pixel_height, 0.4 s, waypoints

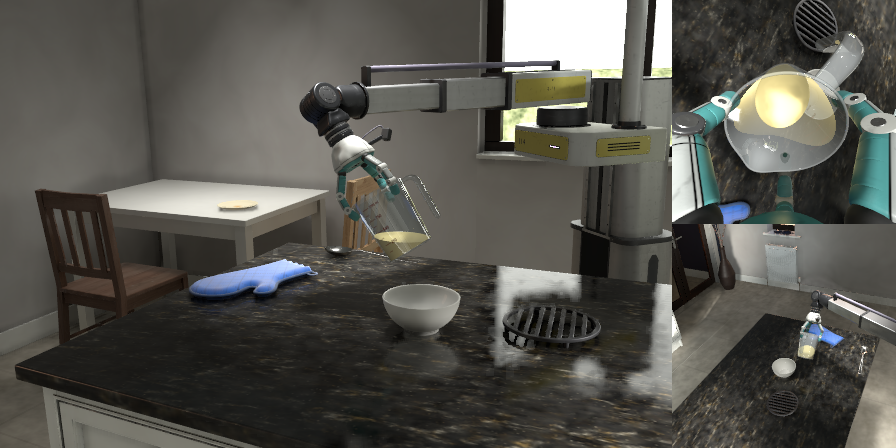R 83 283 1435, 49 83 -28, -43 -5 -90, 109, tips 0 -62 147, 56 34 147, -50 31 147. Camera 509, -1 23 97, 100 3 0

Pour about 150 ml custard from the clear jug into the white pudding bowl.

R405197245493499488485t500525499i461478496m537481493
